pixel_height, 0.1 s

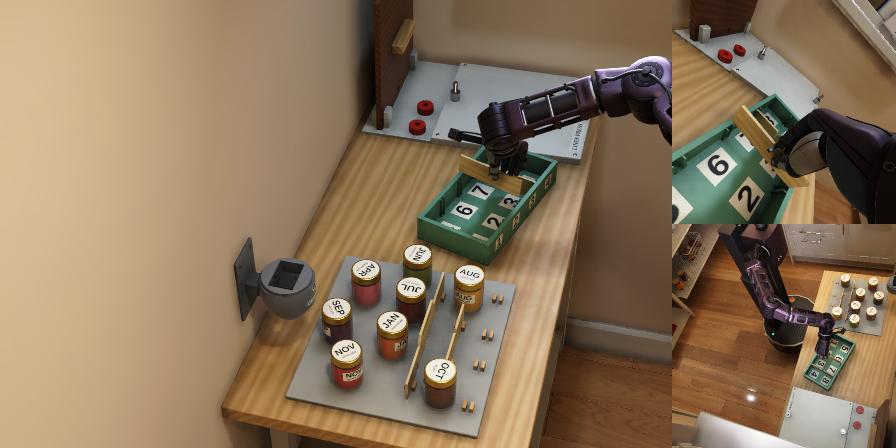R 244 1318 1625, -6 100 1, 39 2 92, 1, tips 13 32 104, 18 47 105, 3 45 105, -11 42 102, -23 42 92. Base. Camera 1417, -3 66 75, 100 4 0

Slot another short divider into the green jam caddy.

R496175091500499500499t500504499i499498499m500500500r500499500l500500500 B500500500
